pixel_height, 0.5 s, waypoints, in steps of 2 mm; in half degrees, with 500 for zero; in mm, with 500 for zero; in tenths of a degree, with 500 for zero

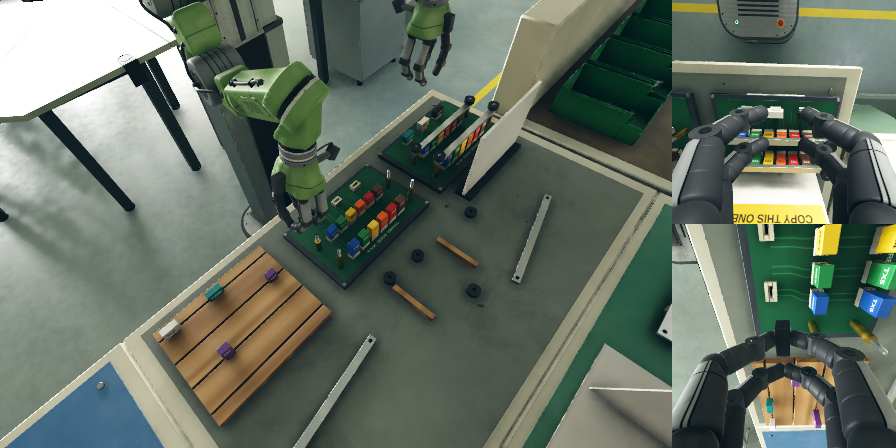R -109 552 394, -12 98 -13, 72 0 -69, 8, tips 18 -13 145, 18 11 145, -18 5 143, -18 -5 143. L 163 479 739, 0 100 0, 69 0 72, 32, tips 18 24 147, 18 -24 147, -18 -24 147, -18 24 147. Base. Camera 1492, -6 82 57, 100 7 0

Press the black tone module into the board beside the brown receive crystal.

R342178469501500500492t500515493i500476488m500485492r500515492 L422071506500500500499t500501500i500500499m500500499r500500499 B500500500
